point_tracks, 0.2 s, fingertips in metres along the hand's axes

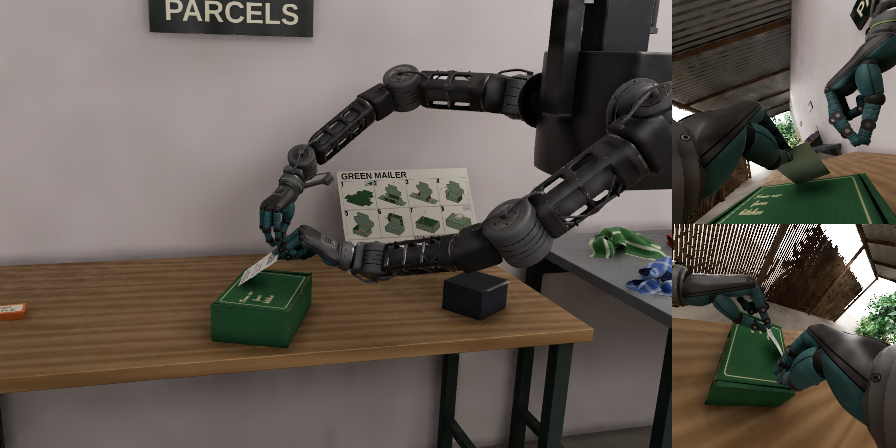R -141 42 1586, -8 99 7, -51 2 -86, 0, tips 15 44 123, 24 51 125, 6 53 125, -10 41 60. L -128 66 1477, -88 37 29, 46 78 43, 0, tips 16 -41 124, 17 -51 125, 6 -45 63, -10 -43 56. Base. Camera 597, 3 -97 -25
0: (280.5, 190.9, 1.578)
1: (279.0, 240.3, 1.595)
2: (274.2, 240.7, 1.578)
3 thumb: (0.015, 0.044, 0.123)
4 index: (0.024, 0.051, 0.125)
5 middle: (0.006, 0.053, 0.125)
6 ring: (-0.010, 0.041, 0.060)
10: (325.2, 232.9, 1.442)
11: (280.4, 255.6, 1.481)
12: (276.0, 248.9, 1.473)
13 thumb: (0.016, -0.041, 0.124)
14 index: (0.017, -0.051, 0.125)
15 middle: (0.006, -0.045, 0.063)
16 ring: (-0.010, -0.043, 0.056)
base: (0.000, 0.000, 0.000)

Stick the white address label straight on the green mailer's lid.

0: (275.7, 192.8, 1.549)
1: (274.7, 243.1, 1.567)
2: (269.6, 243.6, 1.550)
3 thumb: (0.015, 0.046, 0.123)
4 index: (0.023, 0.049, 0.125)
5 middle: (0.005, 0.052, 0.124)
10: (329.4, 240.0, 1.445)
11: (283.3, 260.6, 1.482)
12: (279.2, 253.7, 1.474)
13 thumb: (0.021, -0.051, 0.121)
14 index: (0.018, -0.041, 0.122)
